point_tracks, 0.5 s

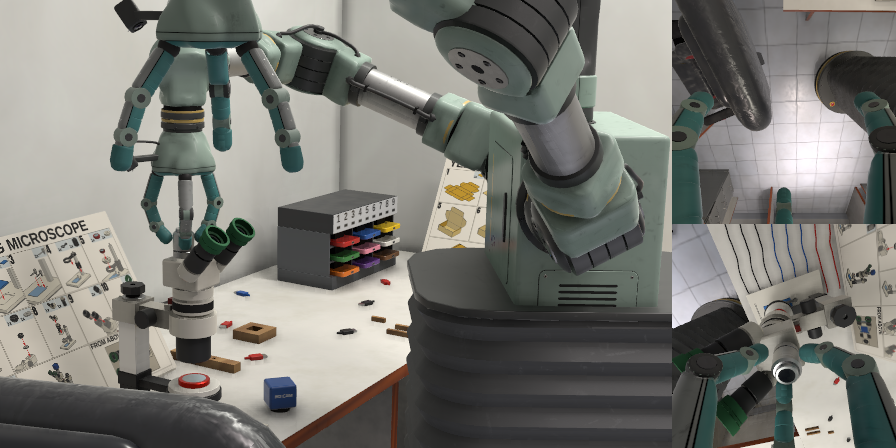R -214 16 1501, -2 98 21, -21 -21 96, 37, tips 0 -26 147, 22 13 146, -23 14 146. L -108 -65 935, -1 98 21, 0 -21 98, 142, tips 0 82 147, 71 -41 147, -71 -41 147. Base. Camera 638, 2 -98 -21
0: (182.0, 149.7, 1.476)
1: (184.0, 238.8, 1.474)
2: (181.3, 229.9, 1.528)
3: (0.000, -0.026, 0.147)
4: (0.022, 0.013, 0.146)
5: (-0.023, 0.014, 0.146)
10: (209.0, 9.0, 0.911)
11: (221.3, 136.8, 1.015)
12: (199.6, 162.4, 0.856)
13: (0.000, 0.082, 0.147)
14: (0.071, -0.041, 0.147)
15: (-0.071, -0.041, 0.147)
base: (0.000, 0.000, 0.000)

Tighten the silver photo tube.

0: (181.8, 149.8, 1.476)
1: (183.3, 237.0, 1.485)
2: (181.8, 231.9, 1.517)
3: (0.000, -0.016, 0.147)
4: (0.021, 0.012, 0.147)
5: (-0.021, 0.011, 0.147)
10: (209.0, 8.9, 0.911)
11: (221.3, 136.9, 1.015)
12: (199.6, 162.2, 0.856)
